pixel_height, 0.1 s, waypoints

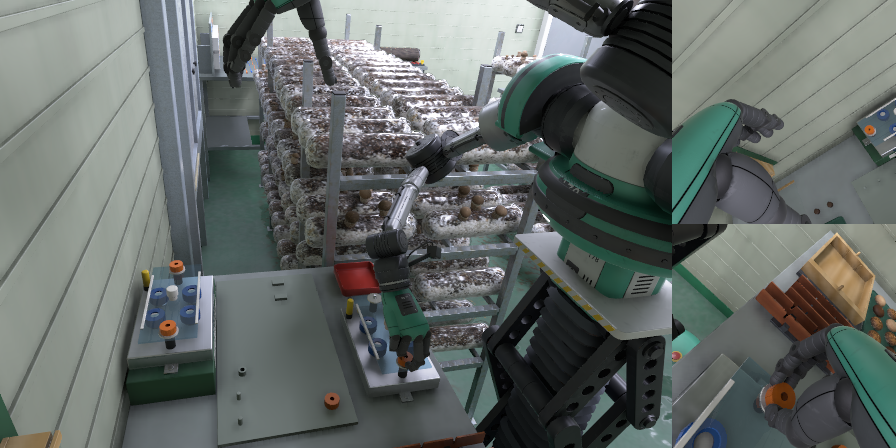R 180 638 641, 1 100 0, 39 0 -92, 18, tips 15 30 123, 23 60 124, 6 65 124, -10 43 56, -22 42 51. L -58 114 578, 0 100 0, 98 0 22, 96, tips 15 12 123, 21 -106 124, 4 -106 125, -13 -107 122, -28 -104 102. Base. Camera 720, 3 48 87, 100 -6 0

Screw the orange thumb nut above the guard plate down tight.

R407355082500501500503t500498500i500502500m500502500r500499501l500500500 L282075605500500500500 B501500500
